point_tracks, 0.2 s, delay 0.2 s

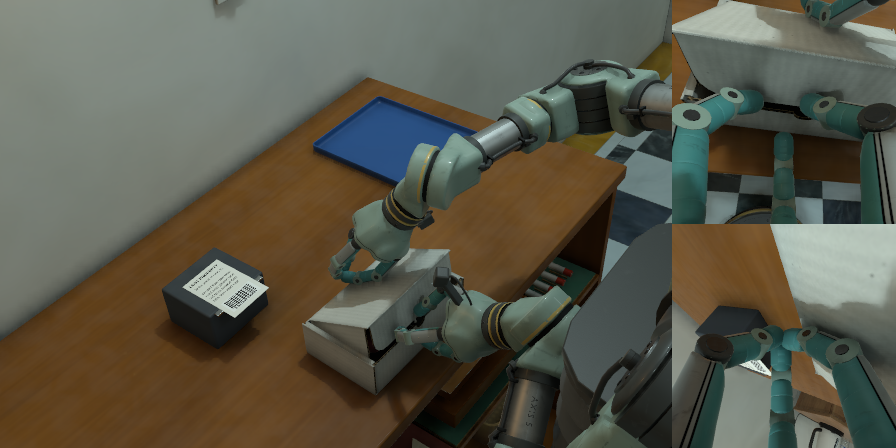R 14 73 1265, -50 58 64, 7 77 -64, 0, tips 0 -9 145, 4 4 145, -9 2 146. L 118 147 1184, -59 11 80, 20 -94 28, 36, tips 0 23 145, 24 -14 146, -23 -14 146. Base. Camera 963, -9 -76 -65
0: (386.3, 225.5, 1.188)
1: (343.5, 265.6, 1.272)
2: (344.6, 276.2, 1.259)
3: (0.000, -0.009, 0.145)
4: (0.004, 0.004, 0.145)
5: (-0.009, 0.002, 0.146)
10: (478.8, 325.1, 1.088)
11: (421.0, 307.2, 1.192)
12: (414.2, 345.1, 1.177)
13: (0.000, 0.023, 0.145)
14: (0.024, -0.014, 0.146)
15: (-0.023, -0.014, 0.146)
base: (0.000, 0.000, 0.000)

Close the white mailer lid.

0: (405.1, 245.5, 1.188)
1: (347.8, 267.9, 1.269)
2: (348.3, 279.7, 1.259)
3: (0.000, -0.006, 0.144)
4: (0.001, 0.003, 0.144)
5: (-0.006, 0.001, 0.144)
10: (490.8, 334.8, 1.085)
11: (432.0, 314.0, 1.189)
12: (424.7, 355.7, 1.172)
13: (0.000, 0.031, 0.148)
14: (0.023, -0.014, 0.146)
15: (-0.023, -0.014, 0.147)
